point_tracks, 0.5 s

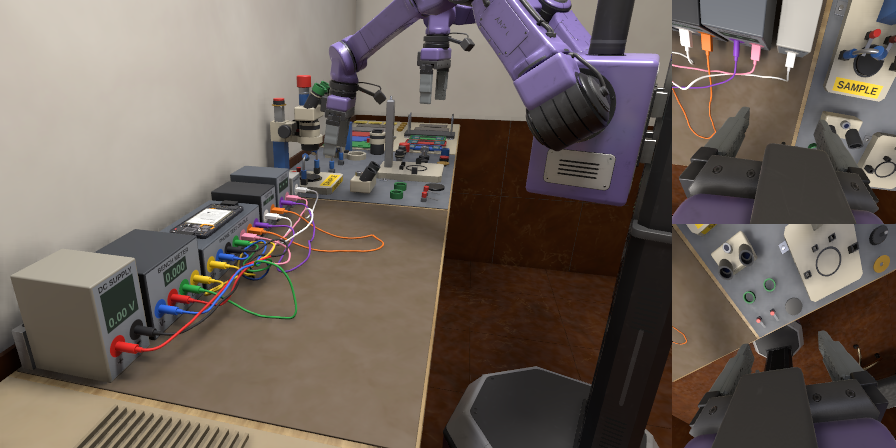R 259 -338 1259, 0 93 37, 54 -31 78, 94. L -1 -192 1161, -14 91 40, 26 -36 90, 94. Base. Camera 412, 0 -93 -37
0: (435.6, 48.1, 1.215)
1: (423.8, 98.3, 1.214)
2: (440.1, 94.1, 1.303)
10: (341.4, 95.3, 1.113)
11: (340.2, 140.2, 1.212)
12: (328.2, 150.0, 1.110)
base: (0.000, 0.000, 0.000)

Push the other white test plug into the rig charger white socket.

0: (435.4, 48.2, 1.215)
1: (423.6, 98.4, 1.214)
2: (439.8, 94.2, 1.303)
10: (359.5, 96.5, 1.102)
11: (354.3, 141.1, 1.203)
12: (343.5, 151.1, 1.100)
base: (0.000, 0.000, 0.001)
